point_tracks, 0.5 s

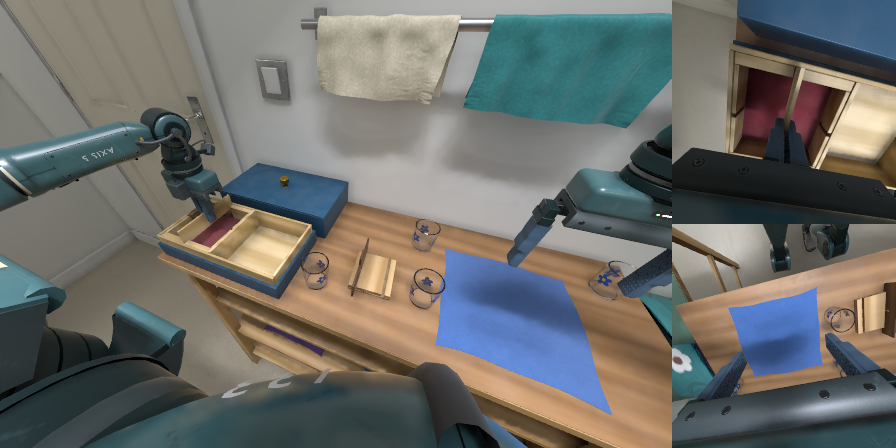R 296 57 281, 0 74 67, -93 -25 28, 110. L -313 -21 551, 0 75 66, 93 25 -28, 4. Base. Head 22 42. Camera 433, 0 -74 -67
0: (664.5, 187.7, 0.201)
1: (637.9, 285.8, 0.263)
2: (511.1, 253.8, 0.300)
10: (186.5, 170.5, 0.471)
11: (211.5, 215.7, 0.548)
12: (204.1, 213.4, 0.554)
base: (0.000, 0.000, 0.000)
head: (0.385, 0.732)

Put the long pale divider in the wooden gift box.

10: (189.0, 176.4, 0.480)
11: (212.8, 219.9, 0.557)
12: (206.5, 217.9, 0.562)
